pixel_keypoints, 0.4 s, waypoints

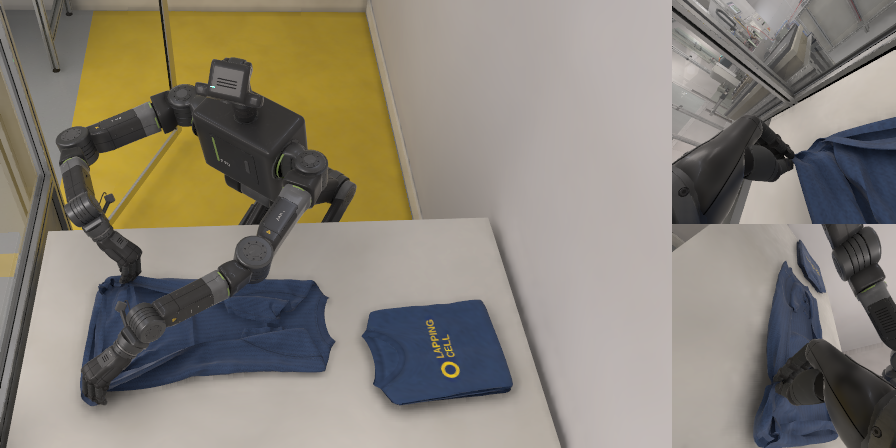R -557 134 1940, -13 79 59, 97 23 -10, 0, tips 13 40 125, 22 51 126, 3 51 126, -13 47 121, -27 49 109. L -561 398 1709, -18 82 55, 80 -20 57, 0, tips 14 -39 125, 22 -51 126, 4 -51 126, -13 -47 122, -28 -49 109. Base. Camera 2465, 8 -65 -76

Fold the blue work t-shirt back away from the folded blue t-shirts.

R288514487287562490293566489t507536481i497480490m501490495r500500500l500500500 L258682490259735491250739489t503481493i498511496m500506497r500499500l500499500 B500500500
